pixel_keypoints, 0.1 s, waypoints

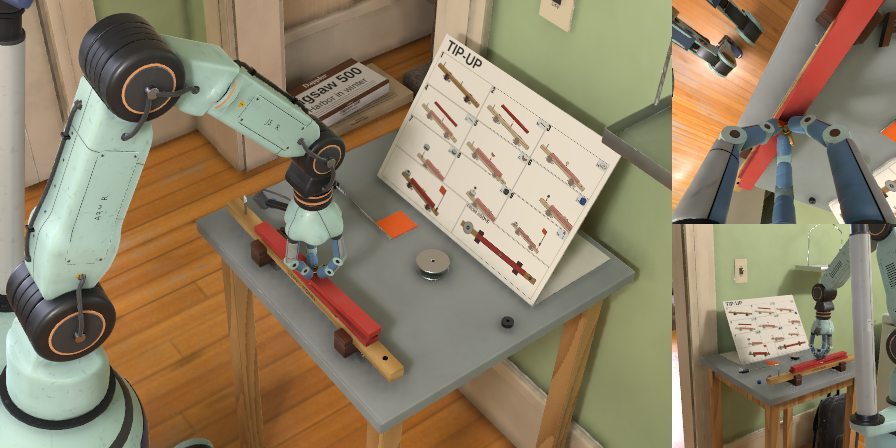R -35 71 1660, -1 73 68, 80 -41 44, 11, tips 0 -12 147, 14 6 147, -11 7 147. Base. Camera 1274, 0 -73 -68

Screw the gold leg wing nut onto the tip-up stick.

R477482502472561507483566497t500504498i492498497m505497497 B500501500
